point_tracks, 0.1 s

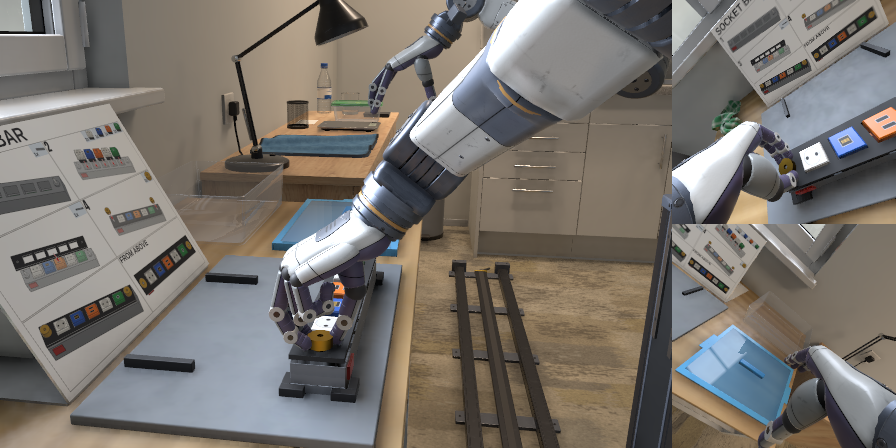R 133 -223 1213, 0 96 29, -99 -4 13, 96, tips 15 -12 123, 21 106 124, 4 106 125, -13 107 122, -28 104 102. L -16 114 654, 0 96 29, 100 1 -2, 16, tips 19 -31 124, 24 -62 125, 6 -63 125, -9 -40 59, -21 -39 53. Base. Camera 368, 0 -96 -28
0: (406.2, 42.4, 1.178)
1: (434.5, 107.8, 1.205)
2: (373.9, 106.7, 1.220)
3: (0.015, -0.012, 0.123)
4: (0.021, 0.106, 0.124)
5: (0.004, 0.106, 0.125)
6: (-0.013, 0.107, 0.122)
7: (-0.028, 0.104, 0.102)
10: (319.7, 221.6, 0.620)
11: (337.3, 332.8, 0.654)
12: (302.6, 332.3, 0.655)
13: (0.019, -0.031, 0.124)
14: (0.024, -0.062, 0.125)
15: (0.006, -0.063, 0.125)
16: (-0.009, -0.040, 0.059)
17: (-0.021, -0.039, 0.053)
base: (0.000, 0.000, 0.000)

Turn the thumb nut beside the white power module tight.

0: (406.2, 42.5, 1.179)
1: (434.5, 107.9, 1.205)
2: (373.9, 106.9, 1.220)
10: (319.4, 220.3, 0.621)
11: (329.6, 332.1, 0.653)
12: (309.8, 330.2, 0.657)
13: (0.017, -0.062, 0.110)
14: (0.021, -0.045, 0.118)
15: (0.006, -0.048, 0.118)
16: (-0.010, -0.041, 0.057)
17: (-0.021, -0.040, 0.052)
